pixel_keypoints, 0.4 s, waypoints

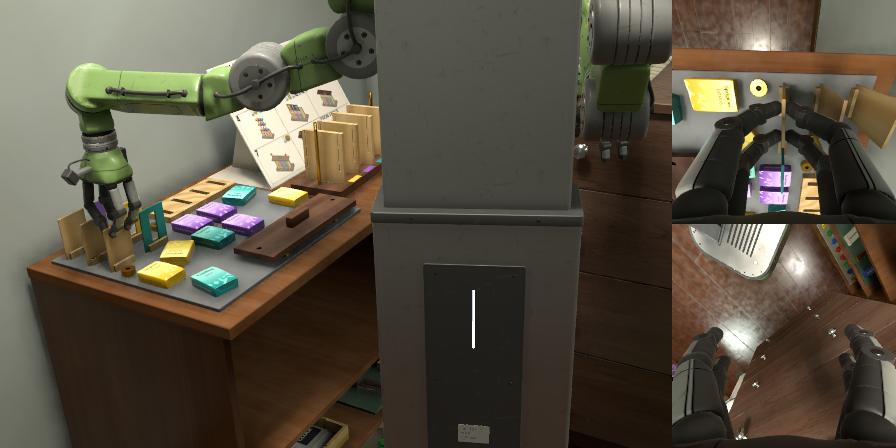R 484 -155 1548, 6 91 40, -32 -37 87, 126, tips 18 -74 147, 18 74 147, -18 74 147, -18 -74 147. L -402 2 1482, 6 91 41, -84 -17 51, 1, tips 18 8 147, 18 -9 148, -18 -9 148, -18 8 148. Base. Camera 672, -7 -91 -41

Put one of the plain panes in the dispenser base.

R755285500 L269405499278496498284499500t500480488i500528483m500529482r500472482 B500500500
